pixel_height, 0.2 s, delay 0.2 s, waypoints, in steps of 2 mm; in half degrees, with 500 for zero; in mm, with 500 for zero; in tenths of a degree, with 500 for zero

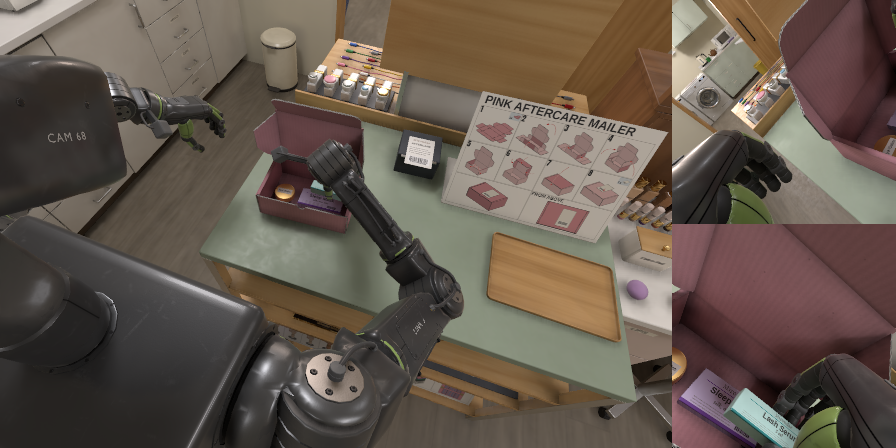R 24 610 506, 0 100 0, 25 0 97, 21, tips 15 25 124, 21 62 126, 4 61 125, -12 60 122, -28 59 109. L -267 546 587, 12 98 13, -65 18 -73, 42, tips 15 -19 124, 21 -76 125, 4 -75 125, -13 -75 122, -27 -78 110. Base. Camera 1580, 5 83 55, 100 -5 0

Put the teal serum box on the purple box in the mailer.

R323187460501506500486t499514497i500491497m500497499r500498499 L209139517500500500500t500501500i500499500m500501501r500500500l500500500 B500499500
